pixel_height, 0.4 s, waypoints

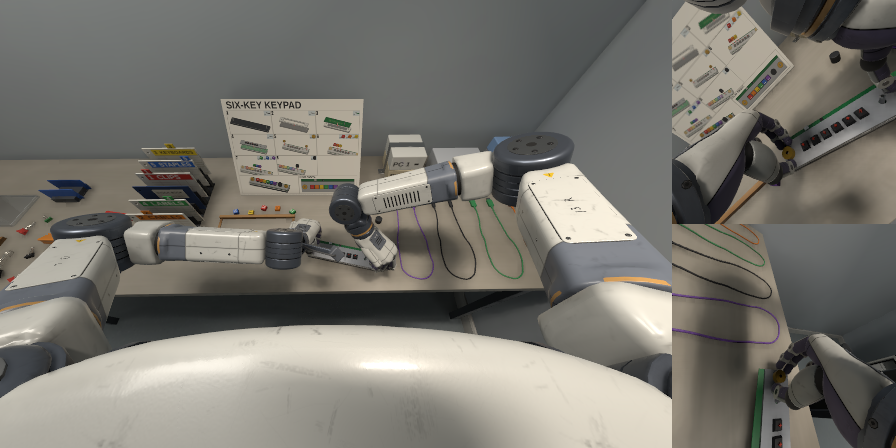R 117 590 251, 0 100 0, 82 0 -58, 22, tips 15 28 124, 24 65 125, 6 65 125, -10 40 66, -22 39 59. L -67 589 292, 0 100 0, -19 0 -98, 22, tips 15 -28 125, 24 -65 125, 7 -65 125, -10 -41 66, -22 -39 59. Base. Head 0 58. Camera 629, 0 85 53, 100 0 0

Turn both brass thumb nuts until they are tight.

R377258038500502500490t500504500i500496500m500493500r500500499l500500500 L312245038500504500488t500493500i500504500m500506500r500500499l500500500 B500500500 E500500
